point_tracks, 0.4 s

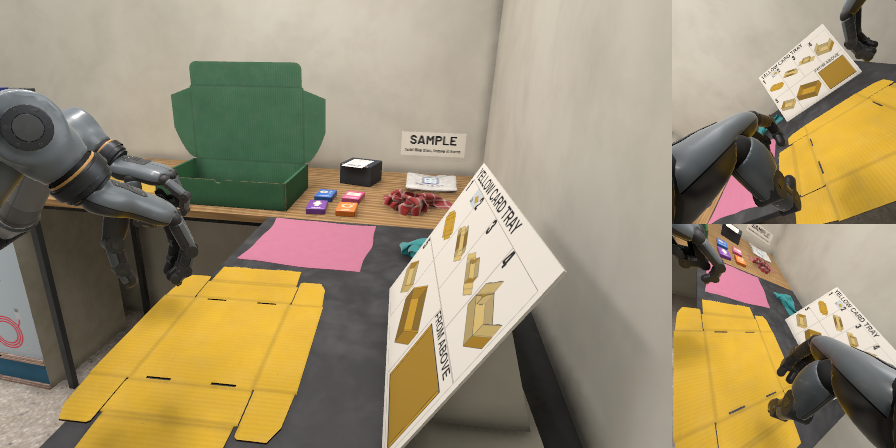R -239 61 589, -2 94 35, 84 -18 51, 34, tips 17 20 124, 26 70 125, 6 70 125, -15 70 121. L -304 -4 825, 28 91 32, -96 26 10, 26, tips 17 -16 111, 26 -74 109, 6 -44 74, -13 -40 66. Base. Camera 444, 1 -93 -35
0: (138.1, 180.5, 0.547)
1: (128.4, 275.0, 0.575)
2: (171.7, 265.6, 0.603)
3: (0.017, 0.020, 0.124)
4: (0.026, 0.070, 0.125)
5: (0.006, 0.070, 0.125)
6: (-0.015, 0.070, 0.121)
10: (140.0, 157.7, 0.786)
11: (155.8, 223.9, 0.827)
12: (179.2, 217.3, 0.822)
13: (0.017, -0.016, 0.111)
14: (0.026, -0.074, 0.109)
15: (0.006, -0.044, 0.074)
16: (-0.013, -0.040, 0.066)
base: (0.000, 0.000, 0.000)

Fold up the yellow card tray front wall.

0: (158.7, 194.8, 0.576)
1: (154.9, 284.3, 0.604)
2: (183.3, 274.0, 0.633)
3: (0.017, 0.025, 0.124)
4: (0.025, 0.067, 0.125)
5: (0.006, 0.067, 0.125)
6: (-0.015, 0.066, 0.121)
10: (121.2, 179.3, 0.781)
11: (146.7, 243.7, 0.820)
12: (168.4, 234.4, 0.811)
13: (0.018, -0.017, 0.108)
14: (0.027, -0.076, 0.109)
15: (0.006, -0.043, 0.075)
16: (-0.013, -0.040, 0.067)
